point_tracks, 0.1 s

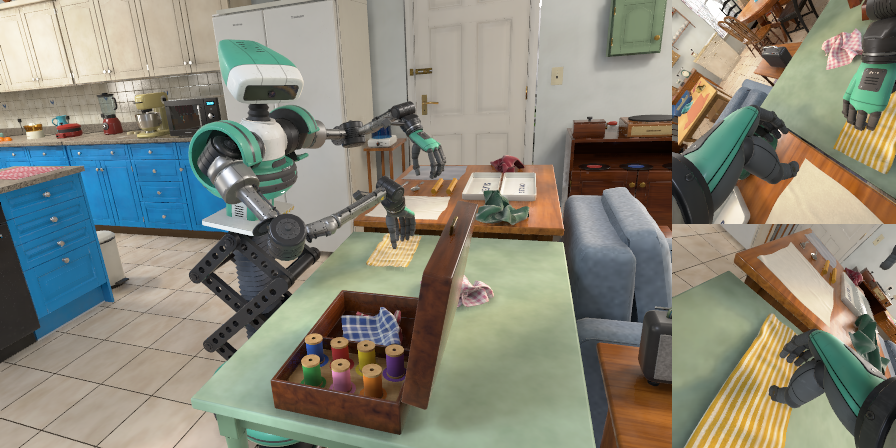R 189 52 1460, 9 94 31, 33 -33 88, 48, tips 15 15 124, 21 78 125, 4 78 125, -12 79 122, -28 81 109. L 292 -167 1532, 7 94 32, -63 -21 75, 48, tips 15 -16 124, 21 -78 125, 4 -78 125, -12 -79 122, -27 -81 109. Base. Camera 564, -9 -94 -32
0: (393.6, 202.7, 1.423)
1: (393.2, 243.6, 1.430)
2: (398.0, 235.8, 1.490)
3: (0.015, 0.015, 0.124)
4: (0.021, 0.078, 0.125)
5: (0.004, 0.078, 0.125)
6: (-0.012, 0.079, 0.122)
7: (-0.028, 0.081, 0.109)
10: (423.9, 135.1, 1.493)
11: (416.5, 170.7, 1.558)
12: (432.5, 173.3, 1.507)
13: (0.015, -0.016, 0.124)
14: (0.021, -0.078, 0.125)
15: (0.004, -0.078, 0.125)
16: (-0.012, -0.079, 0.122)
17: (-0.027, -0.081, 0.109)
base: (0.000, 0.000, 0.000)

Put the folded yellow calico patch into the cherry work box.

0: (393.7, 206.1, 1.426)
1: (393.4, 246.9, 1.434)
2: (398.1, 238.9, 1.494)
7: (-0.028, 0.080, 0.109)
10: (423.9, 135.1, 1.493)
11: (416.4, 170.7, 1.558)
12: (432.5, 173.3, 1.507)
13: (0.015, -0.015, 0.124)
15: (0.004, -0.079, 0.125)
17: (-0.027, -0.080, 0.109)
